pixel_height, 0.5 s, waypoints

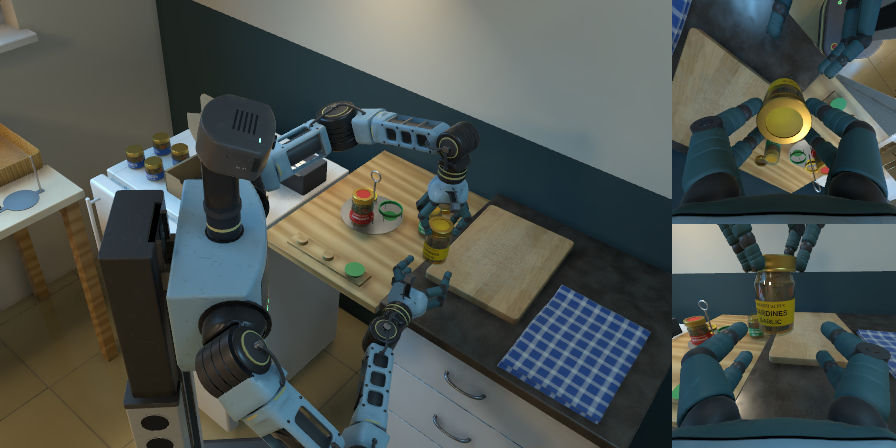R 254 995 1027, 51 0 86, 86 0 -51, 75, tips 19 -45 131, 19 46 131, -19 46 131, -19 -46 131. L 281 911 1099, 0 100 0, -100 0 -2, 43, tips 19 29 130, 19 -29 131, -19 -29 131, -19 29 131. Base. Camera 1158, 3 64 77, 100 -5 0

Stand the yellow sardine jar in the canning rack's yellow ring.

R425273163500500500499t500500500i500500500m500500500r500500500 L415175287501396500485t499492499i502514497m502513497r502486497 B500500500
